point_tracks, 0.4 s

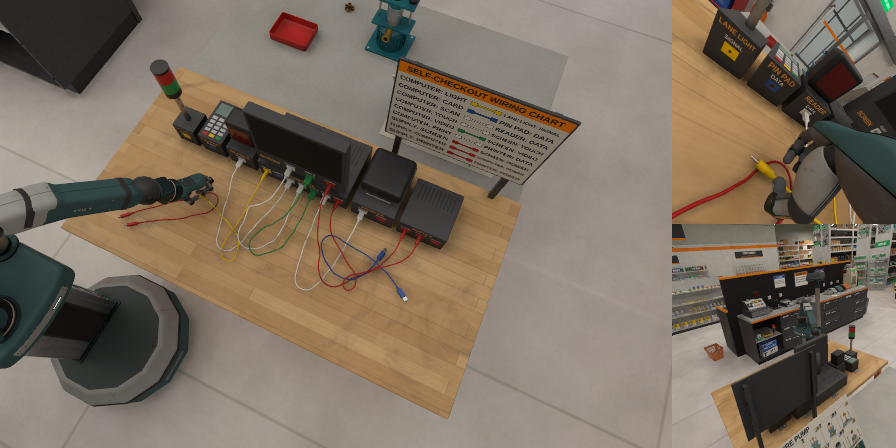R -424 -90 1326, 6 40 91, 72 -65 24, 12, tips 17 28 106, 18 66 108, 7 43 74. Base. Camera 2088, 0 -35 -94
0: (187.6, 175.9, 1.216)
1: (197.9, 198.1, 1.322)
2: (206.0, 191.6, 1.330)
3: (0.017, 0.028, 0.106)
4: (0.018, 0.066, 0.108)
5: (0.007, 0.043, 0.074)
base: (0.000, 0.000, 0.000)

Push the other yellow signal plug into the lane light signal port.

0: (187.0, 178.0, 1.243)
1: (198.5, 200.5, 1.347)
2: (206.0, 193.7, 1.355)
3: (0.017, 0.027, 0.106)
5: (0.007, 0.044, 0.073)
